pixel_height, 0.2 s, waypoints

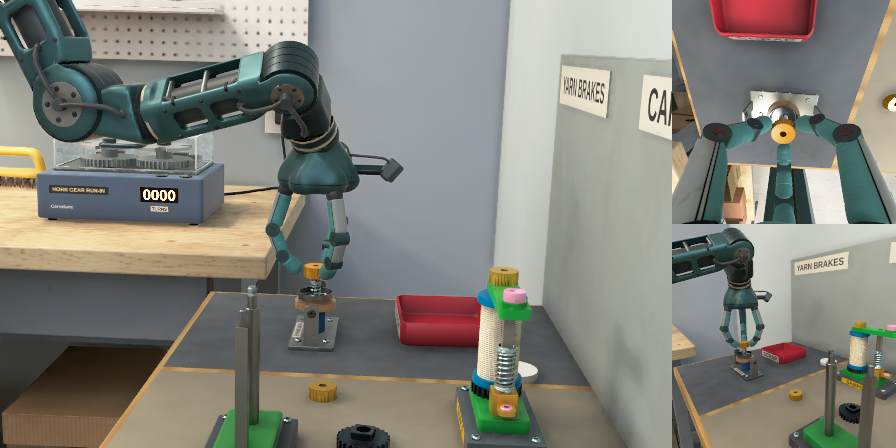R -18 270 1075, 0 100 0, -48 0 -88, 34, tips 0 -26 153, 22 12 152, -22 13 152. Camera 365, 1 20 98, 100 -3 0

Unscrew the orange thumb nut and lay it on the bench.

R315263094500546500501t500500500i500500500m500500500
